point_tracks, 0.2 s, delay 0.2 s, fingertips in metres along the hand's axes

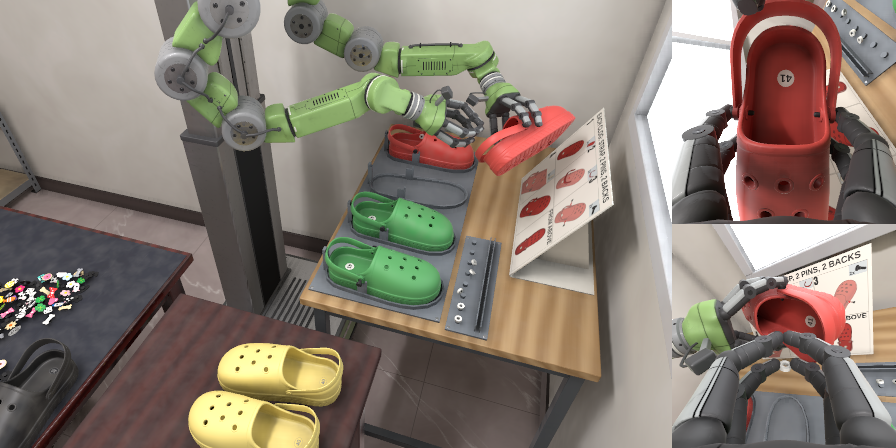R 327 -224 1167, 93 28 26, -14 88 -45, 0, tips 18 -7 146, 18 6 146, -18 15 147, -18 -12 146. L 442 -210 1185, 26 88 -40, -16 45 88, 110, tips 19 63 149, 18 -63 150, -18 -54 147, -18 53 147. Base. Camera 898, -3 -75 -66
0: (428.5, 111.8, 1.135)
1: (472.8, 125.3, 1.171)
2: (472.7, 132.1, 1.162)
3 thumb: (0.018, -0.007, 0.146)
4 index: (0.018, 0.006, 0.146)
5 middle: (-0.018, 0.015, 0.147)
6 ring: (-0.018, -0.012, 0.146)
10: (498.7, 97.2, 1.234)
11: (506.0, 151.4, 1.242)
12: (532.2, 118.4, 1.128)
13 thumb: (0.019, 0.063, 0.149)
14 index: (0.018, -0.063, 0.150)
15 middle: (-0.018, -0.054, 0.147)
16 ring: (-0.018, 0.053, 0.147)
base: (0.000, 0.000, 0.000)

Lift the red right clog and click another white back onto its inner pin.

0: (449.1, 118.1, 1.146)
1: (492.6, 130.1, 1.182)
2: (492.8, 136.9, 1.173)
3 thumb: (0.018, -0.005, 0.145)
4 index: (0.018, 0.004, 0.144)
5 middle: (-0.018, 0.009, 0.145)
6 ring: (-0.018, -0.007, 0.145)
10: (498.7, 97.2, 1.234)
11: (507.4, 149.6, 1.235)
12: (530.4, 120.6, 1.135)
13 thumb: (0.019, 0.012, 0.146)
14 index: (0.018, 0.014, 0.134)
15 middle: (-0.018, 0.021, 0.117)
16 ring: (-0.018, -0.021, 0.118)
